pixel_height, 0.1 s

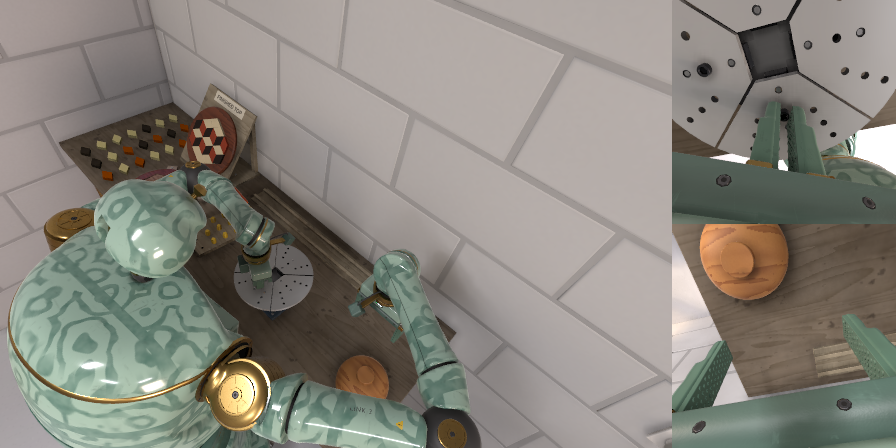R 180 800 411, 0 100 0, -72 0 69, 99. L -113 865 540, 0 100 0, 34 0 -94, 9. Base. Camera 992, 8 75 66, 99 -10 0

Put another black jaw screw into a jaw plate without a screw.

R376320192 L259281128500556500491 B500500500
